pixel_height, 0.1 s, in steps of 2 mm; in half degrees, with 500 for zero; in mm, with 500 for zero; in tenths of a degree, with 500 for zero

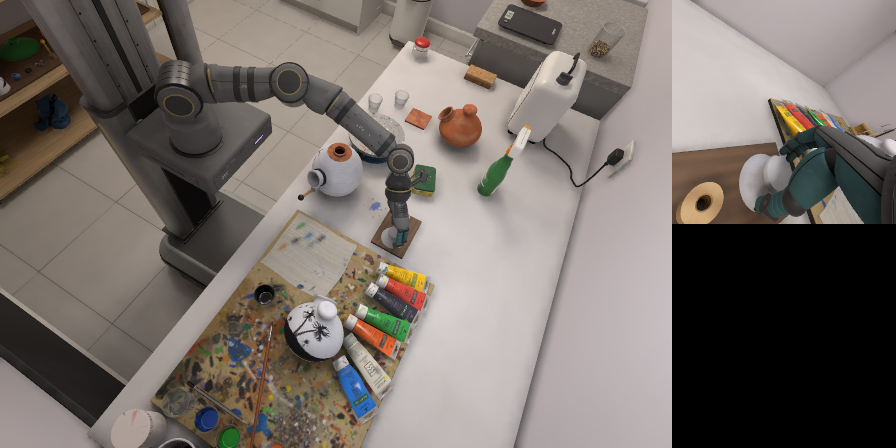R 235 851 460, 0 100 0, 10 0 -100, 56, tips 13 5 104, 18 73 105, 4 73 105. Base. Camera 1633, 7 87 49, 100 -8 0

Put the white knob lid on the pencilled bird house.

R395233388500500500500t500500500i500500500m500500500 B500500500
